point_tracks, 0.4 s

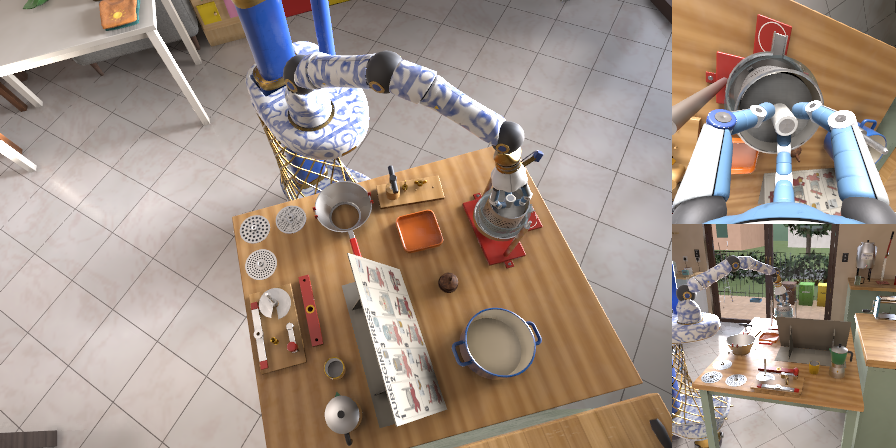R 490 -68 1153, 35 54 77, -7 83 -55, 25, tips 0 -20 146, 17 10 146, -19 11 146. Base. Camera 1264, -11 -42 -90
0: (507.6, 172.0, 1.061)
1: (507.4, 192.7, 1.165)
2: (510.0, 205.4, 1.140)
3: (0.000, -0.020, 0.146)
4: (0.017, 0.010, 0.146)
5: (-0.019, 0.011, 0.146)
base: (0.000, 0.000, 0.000)

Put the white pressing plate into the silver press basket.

0: (507.6, 172.0, 1.061)
1: (507.1, 190.9, 1.169)
2: (510.4, 207.3, 1.137)
3: (0.000, -0.027, 0.146)
4: (0.023, 0.013, 0.146)
5: (-0.024, 0.014, 0.146)
